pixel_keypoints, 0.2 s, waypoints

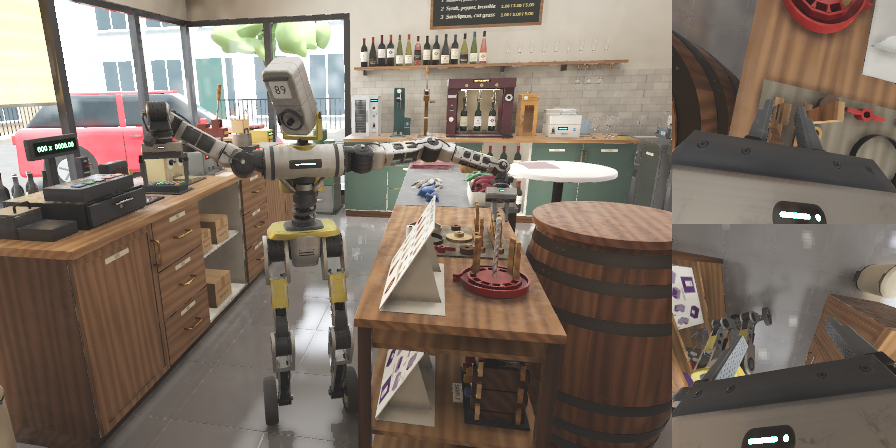R -520 -131 1438, 2 96 28, -98 7 -17, 110. L 636 -21 1809, -9 96 -25, -98 -4 20, 31. Base. Camera 645, -2 -96 -28

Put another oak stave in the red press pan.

R326377500 L662447500659490499665491502 B500500500
